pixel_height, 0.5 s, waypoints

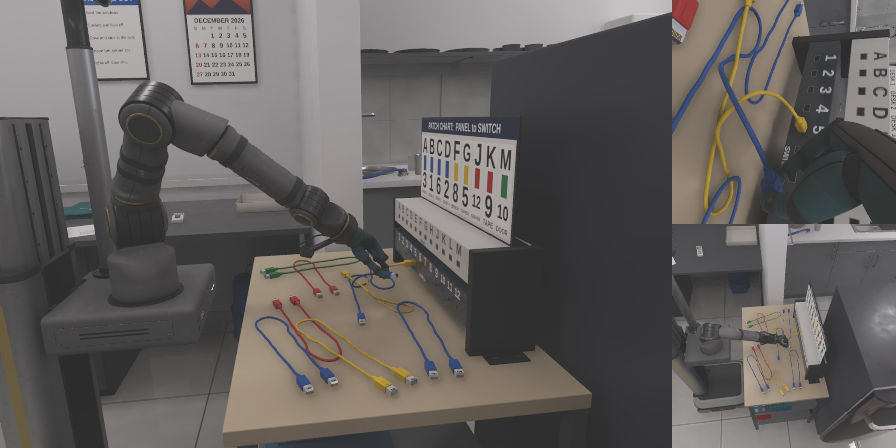R 91 316 883, 56 77 -31, 47 1 88, 2, tips 12 30 104, 13 51 105, 6 38 53. Base. Camera 394, -1 23 97, 100 3 0

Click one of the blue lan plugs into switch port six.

R390261083501437502498t502515495i502486495m500500500 B500500500
